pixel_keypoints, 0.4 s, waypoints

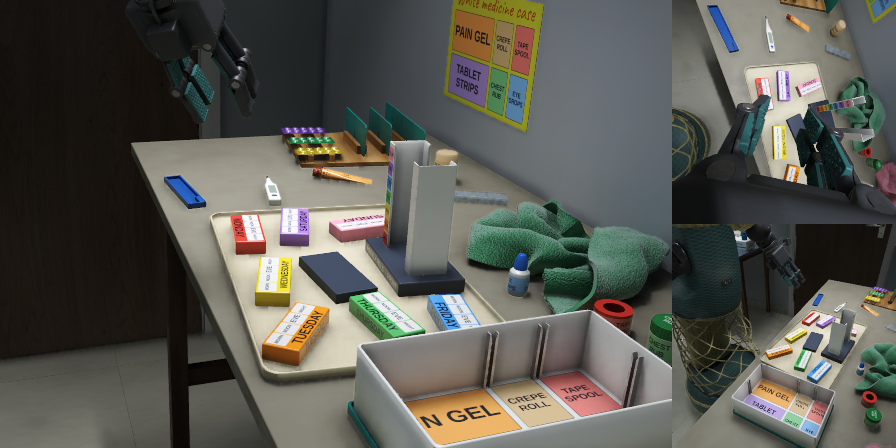R -129 -148 909, 29 61 74, 95 -8 -32, 46. Camera 419, 5 -93 -36

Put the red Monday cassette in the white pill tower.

R338174573356321543407290565
